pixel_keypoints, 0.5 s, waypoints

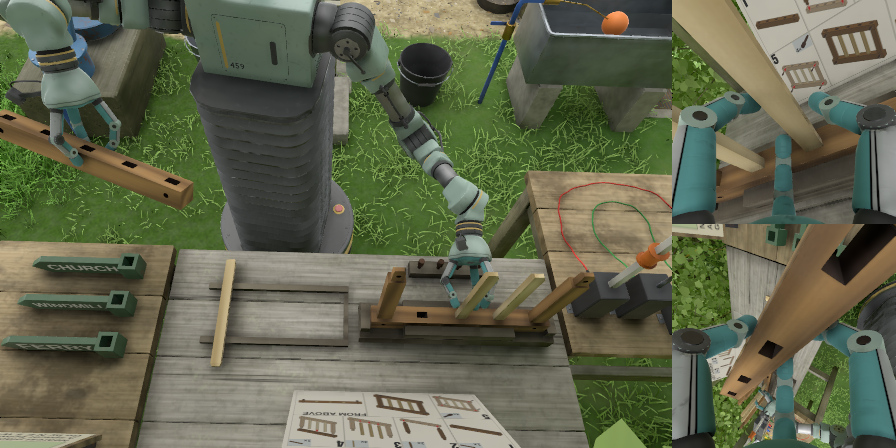R -458 -138 855, 9 86 50, 33 -50 80, 44, tips 0 -36 147, 23 14 145, -22 14 145. L 302 175 1011, -4 96 -27, -100 -5 -3, 50, tips 0 35 147, 28 -17 146, -28 -17 146. Base. Camera 1849, 3 -51 -86

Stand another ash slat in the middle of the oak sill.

R233293499247397506267382492t500518494i498489497m501488497 L631522509616598509649601509t500499500i501499500m499499500 B500500500
